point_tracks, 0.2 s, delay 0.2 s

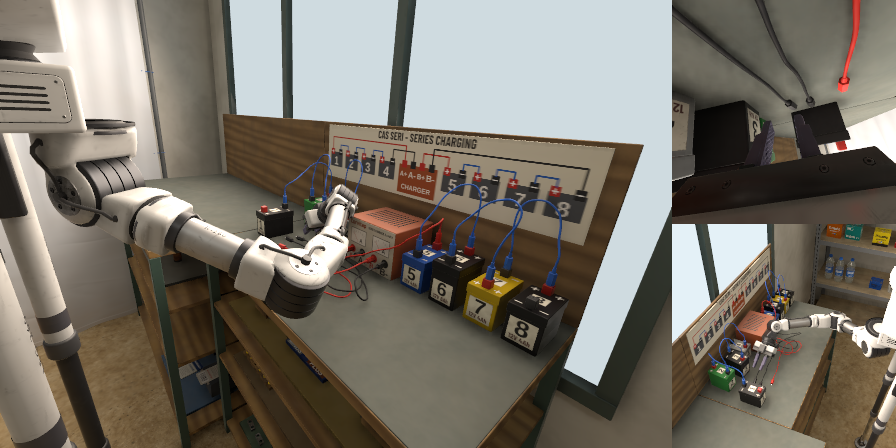R -79 18 1006, -43 36 82, -85 14 -51, 29. Base. Camera 410, 4 -94 -33
0: (325.8, 214.1, 0.907)
1: (317.3, 227.4, 1.019)
2: (303.7, 229.7, 0.993)
base: (0.000, 0.000, 0.000)

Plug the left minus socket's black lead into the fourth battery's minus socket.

0: (324.0, 216.0, 0.915)
1: (315.5, 228.6, 1.027)
2: (301.9, 231.0, 1.001)
